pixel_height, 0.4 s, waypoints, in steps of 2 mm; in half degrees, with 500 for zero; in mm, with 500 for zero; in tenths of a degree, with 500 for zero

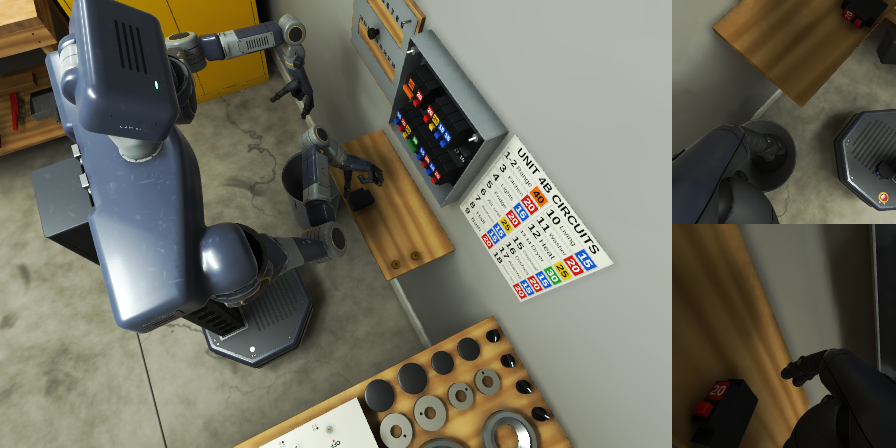R 115 1046 567, 24 82 -52, 91 0 42, 96, tips 15 -9 123, 24 102 125, 6 104 126, -10 40 66, -21 39 60. L -121 990 831, -56 74 -37, -81 -59 2, 96, tips 15 12 123, 23 -104 125, 6 -106 125, -10 -40 66, -22 -39 59. Base. Camera 1989, 3 92 39, 100 -3 0

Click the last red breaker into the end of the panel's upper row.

R360193450500496500480t500510503i500494501m500493500r500500500l501500500 L288106499t500500500i500498500m500499500r500500500l500500500 B500500500
